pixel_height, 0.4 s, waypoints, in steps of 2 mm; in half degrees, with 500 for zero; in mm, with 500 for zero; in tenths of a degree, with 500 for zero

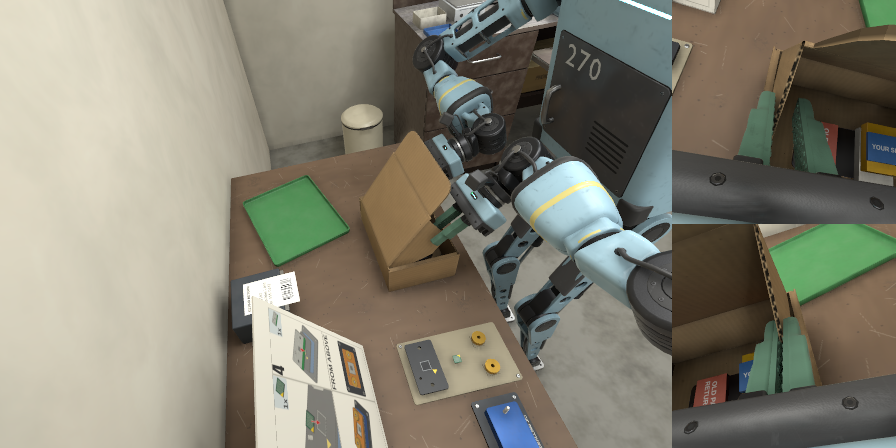R 105 574 663, -92 35 -16, -16 4 99, 2. L 136 560 461, -74 65 -16, -23 -2 97, 16. Base. Camera 1505, -8 74 67, 99 11 0

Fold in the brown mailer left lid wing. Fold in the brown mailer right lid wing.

R405175465500500500498 L451222489493515494499 B500500500
